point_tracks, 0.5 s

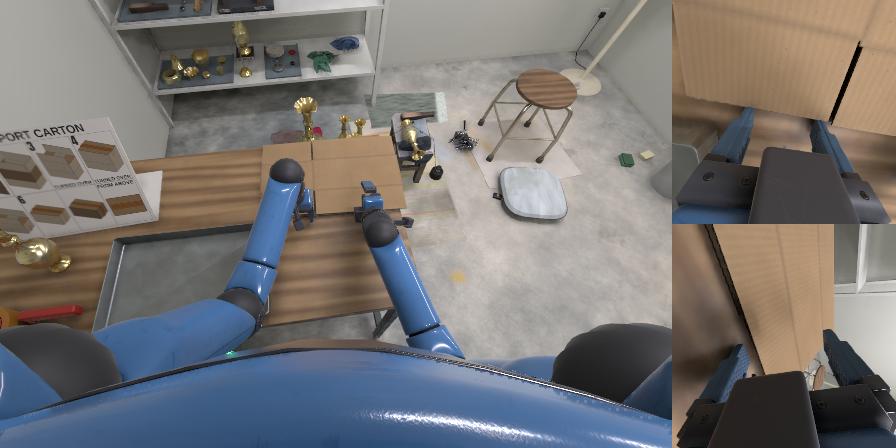R 89 -66 889, -6 -41 91, -5 -91 -41, 94. L -114 -19 902, -1 42 91, 100 -7 4, 72. Base. Head 0 62. Camera 806, 0 -47 -88
0: (372.6, 216.2, 0.779)
1: (365.6, 218.1, 0.912)
2: (365.4, 181.2, 0.865)
10: (291.6, 196.2, 0.794)
11: (312.0, 215.5, 0.904)
12: (280.7, 217.6, 0.900)
base: (0.000, 0.000, 0.000)
head: (-0.001, 1.081)

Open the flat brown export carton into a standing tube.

0: (371.9, 212.8, 0.784)
1: (365.1, 215.2, 0.917)
2: (364.8, 178.3, 0.870)
10: (291.9, 198.2, 0.800)
11: (312.1, 217.1, 0.911)
12: (281.1, 219.1, 0.907)
base: (0.000, 0.000, -0.001)
